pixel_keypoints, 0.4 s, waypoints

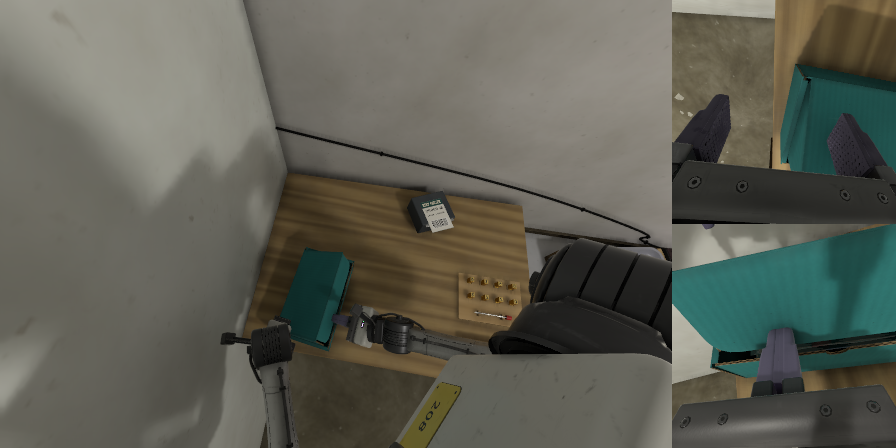R 7 267 823, -85 -4 53, 29 -87 39, 0. L -155 301 745, -16 35 92, 29 -88 39, 94. Base. Head -49 66. Camera 980, 0 -41 -91

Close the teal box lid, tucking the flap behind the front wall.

R541655499500648498503634502 L460685487466648489450719488 B500500500
